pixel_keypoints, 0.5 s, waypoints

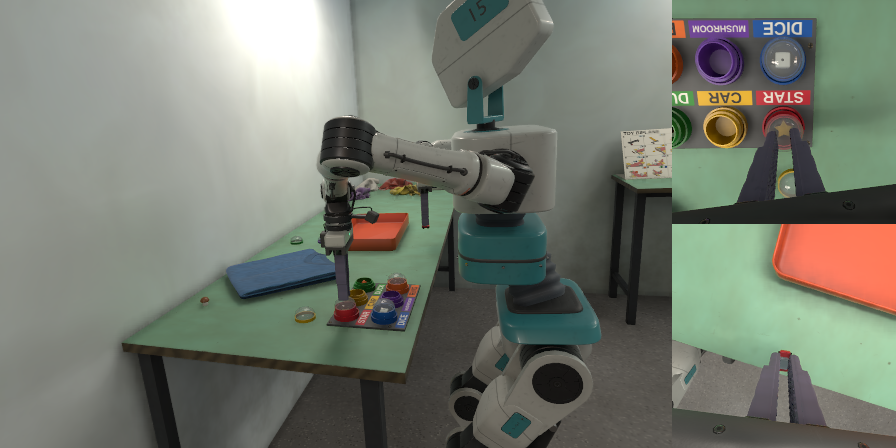R 324 -9 1556, 9 97 23, 14 -24 96, 11. L 20 171 1060, 8 97 23, -18 24 -95, 17. Base. Camera 485, -9 -97 -24

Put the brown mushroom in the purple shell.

R581450474584501478582499471 L501524485505598490506590483 B500500500
